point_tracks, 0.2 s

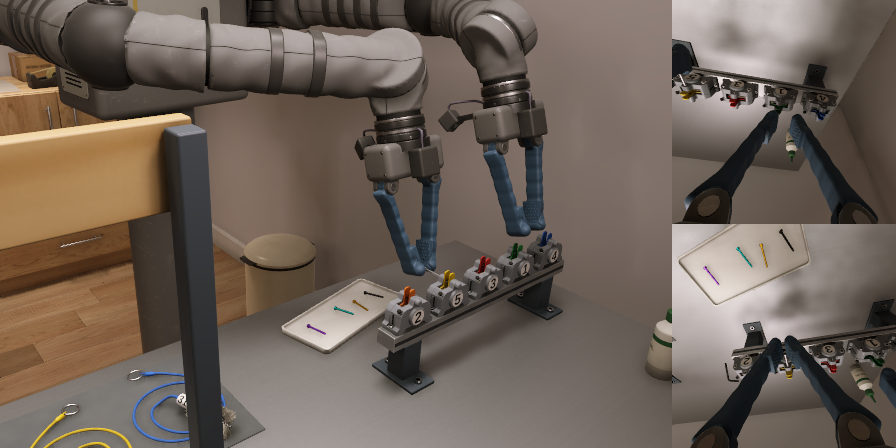R 108 52 809, 16 97 17, 78 -23 58, 4. L 259 -1 845, 19 97 13, 78 -23 58, 18. Camera 477, 3 -92 -39
0: (405.4, 172.1, 0.788)
1: (411.5, 265.1, 0.802)
2: (424.2, 260.3, 0.816)
10: (511.3, 135.1, 0.830)
11: (532.6, 219.2, 0.856)
12: (515.9, 225.5, 0.834)

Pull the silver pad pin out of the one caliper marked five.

0: (398.3, 169.5, 0.797)
1: (405.4, 261.3, 0.811)
2: (416.1, 257.3, 0.823)
10: (511.3, 135.1, 0.830)
11: (532.7, 219.2, 0.856)
12: (515.9, 225.4, 0.834)
